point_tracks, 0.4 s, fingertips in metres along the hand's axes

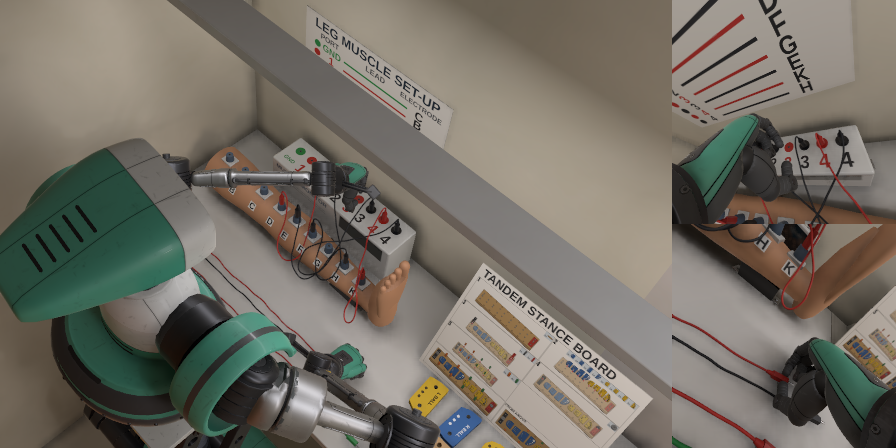R 8 341 1730, -6 58 82, 70 -55 45, 2, tips 18 33 106, 19 56 107, 6 43 72, -10 40 64, -21 40 58. L 49 -57 1744, 11 57 81, -39 78 -50, 12, tips 18 -28 107, 17 -66 107, 7 -43 74, -10 -40 66, -21 -39 59. Base. Camera 2420, 6 -58 -81
0: (342.3, 348.7, 1.632)
1: (335.4, 374.6, 1.725)
2: (341.9, 368.6, 1.735)
3 thumb: (0.018, 0.033, 0.106)
4 index: (0.019, 0.056, 0.107)
5 middle: (0.006, 0.043, 0.072)
6 ring: (-0.010, 0.040, 0.064)
7 little: (-0.021, 0.040, 0.058)
10: (351.6, 165.3, 1.646)
11: (353.7, 203.4, 1.736)
12: (358.8, 193.0, 1.752)
13 thumb: (0.018, -0.028, 0.107)
14 index: (0.017, -0.066, 0.107)
15 middle: (0.007, -0.043, 0.074)
16 ring: (-0.010, -0.040, 0.066)
17 little: (-0.021, -0.039, 0.059)
base: (0.000, 0.000, 0.000)

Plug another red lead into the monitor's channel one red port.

0: (344.7, 343.1, 1.608)
1: (335.5, 367.1, 1.704)
2: (341.6, 361.5, 1.713)
3 thumb: (0.018, 0.037, 0.105)
4 index: (0.020, 0.050, 0.105)
5 middle: (0.006, 0.043, 0.067)
6 ring: (-0.010, 0.041, 0.060)
7 little: (-0.021, 0.041, 0.054)
10: (329.9, 168.9, 1.599)
11: (336.5, 210.9, 1.681)
12: (345.4, 201.6, 1.694)
13 thumb: (0.018, -0.027, 0.107)
15 middle: (0.007, -0.044, 0.074)
